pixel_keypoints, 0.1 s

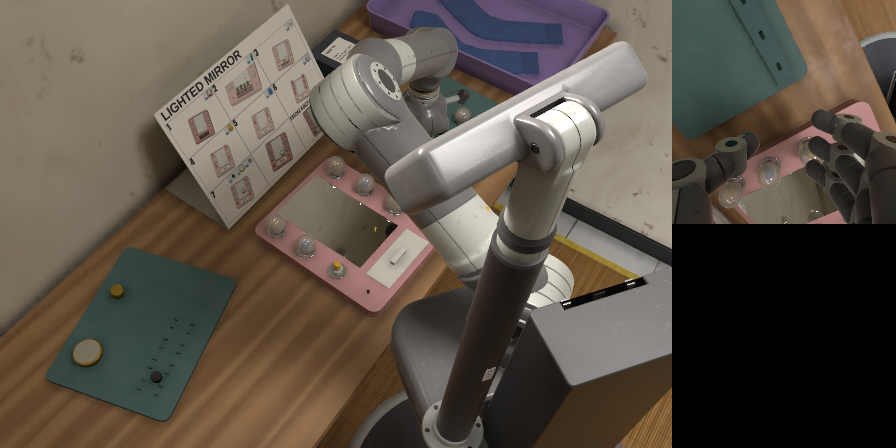R 167 -146 1509, 1 59 81, 31 77 -56, 52, tips 0 -38 176, 30 36 178, 0 36 178, -30 36 178. Base. Camera 1270, 0 -58 -81

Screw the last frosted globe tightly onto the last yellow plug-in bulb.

R597311519578356516604386520t500500500i500500500m500500500r500500500 B500500500
